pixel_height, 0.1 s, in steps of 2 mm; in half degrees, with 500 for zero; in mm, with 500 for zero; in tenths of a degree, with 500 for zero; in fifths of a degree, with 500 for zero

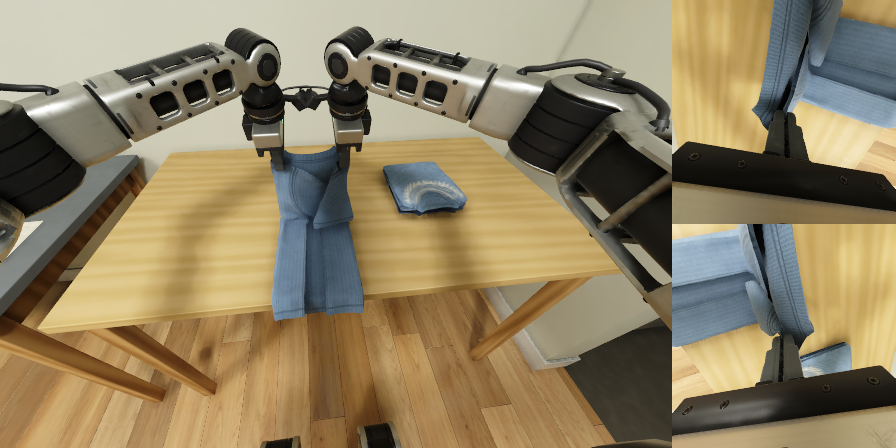R 17 278 484, -2 97 25, -10 -25 96, 2. L -125 277 468, -2 97 25, 11 25 -96, 2. Base. Head -7 45. Camera 1253, 0 70 71, 100 0 0

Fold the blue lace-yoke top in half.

R342157488500500500498 L278161488500500500498 B493500500
